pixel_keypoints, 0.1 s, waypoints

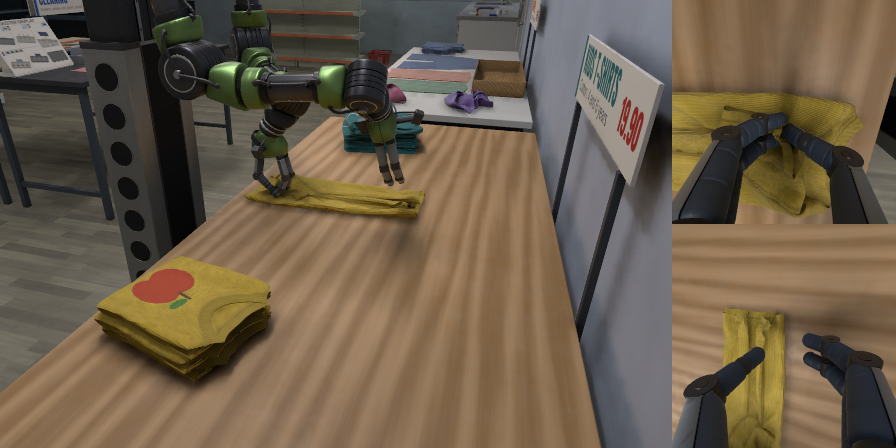R 125 -114 1063, 29 77 57, -10 61 -78, 41, tips 0 -30 145, 12 28 146, -12 29 147. L -147 -82 1226, 9 94 34, -93 -5 37, 0, tips 0 6 140, 12 -5 144, -12 -5 143. Base. Camera 504, 0 -89 -45

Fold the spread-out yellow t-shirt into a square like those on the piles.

R544344502558407503557432498t500500500i500500500 L432368503436441498443440498t500481489i500519490m500518491 B500500500
